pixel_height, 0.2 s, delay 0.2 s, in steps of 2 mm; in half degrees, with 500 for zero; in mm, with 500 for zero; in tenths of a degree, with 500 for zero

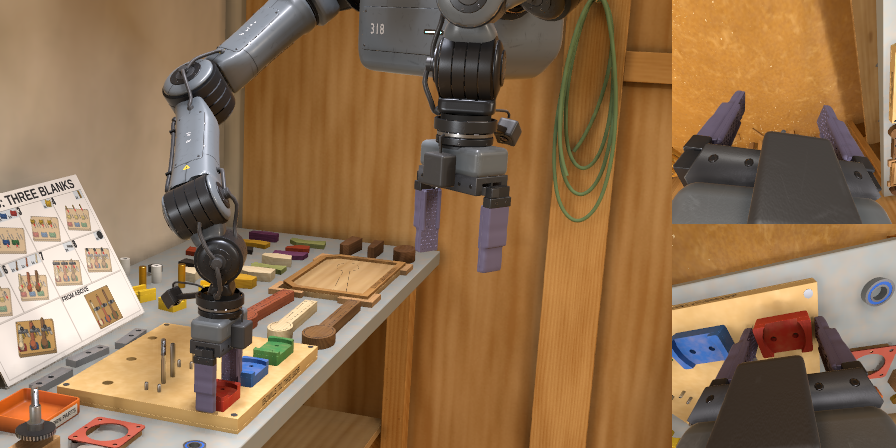R -152 557 1341, 0 100 0, -32 0 -95, 75. L 149 262 1074, 0 100 0, -59 0 81, 94. Base. Camera 1456, 1 22 98, 100 -4 0

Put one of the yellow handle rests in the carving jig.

R218388453500500500494 L456249597 B500500500
